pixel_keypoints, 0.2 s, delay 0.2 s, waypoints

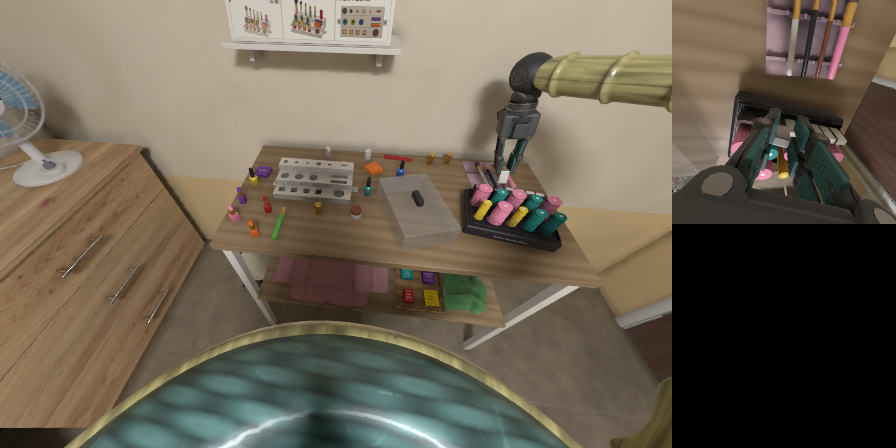R 499 -175 718, 14 79 59, 94 7 -32, 21. Camera 583, 0 -64 -77

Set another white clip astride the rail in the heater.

R678352498660415496672415500
